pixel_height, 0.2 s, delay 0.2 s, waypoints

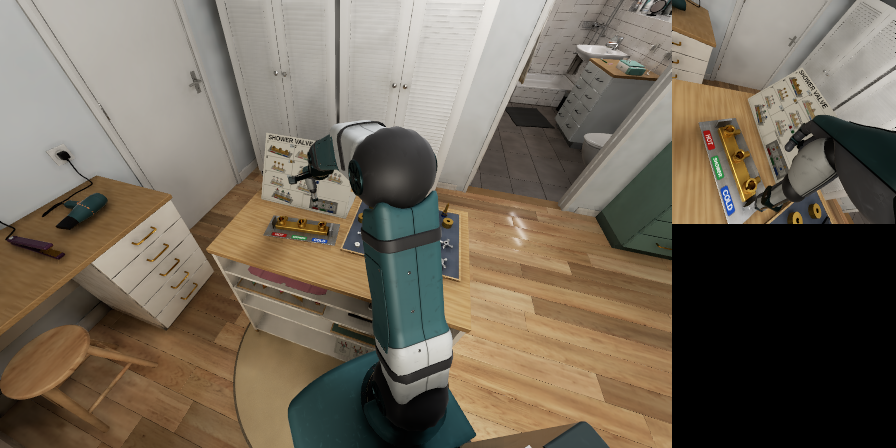R -83 532 667, -1 100 1, -30 -1 95, 44, tips 15 4 126, 16 82 116, 6 44 74. Base. Head -21 46. Camera 774, 0 71 70, 100 1 0

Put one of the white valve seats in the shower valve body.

R332199215501506500485t501510484i502488492m500500500 B500500500
